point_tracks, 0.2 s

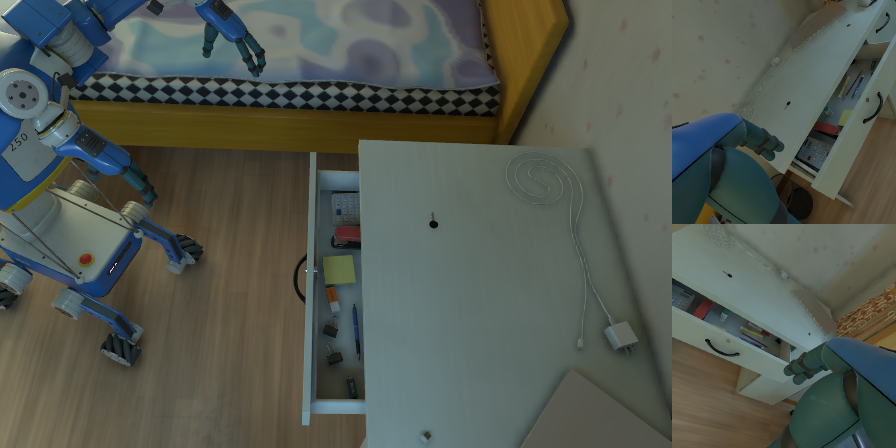R -380 -69 975, -6 52 85, 92 36 -15, 96, tips 15 -12 123, 21 106 124, 4 106 125. L -219 -341 1151, -6 52 85, -92 -36 15, 96, tips 15 12 123, 21 -106 124, 4 -106 125. Base. Camera 1231, 6 -52 -85
0: (100.3, 140.8, 0.872)
1: (92.9, 173.3, 0.983)
2: (149.3, 195.8, 0.966)
3: (0.015, -0.012, 0.123)
4: (0.021, 0.106, 0.124)
5: (0.004, 0.106, 0.125)
10: (224.2, 12.2, 1.049)
11: (206.1, 52.0, 1.160)
12: (255.5, 69.2, 1.143)
13: (0.015, 0.012, 0.123)
14: (0.021, -0.106, 0.124)
15: (0.004, -0.106, 0.125)
base: (0.000, 0.000, 0.000)

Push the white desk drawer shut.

0: (100.6, 140.8, 0.873)
1: (93.2, 173.3, 0.984)
2: (149.6, 195.8, 0.966)
10: (224.4, 12.3, 1.050)
11: (206.2, 52.1, 1.161)
12: (255.6, 69.3, 1.143)
15: (0.004, -0.104, 0.125)
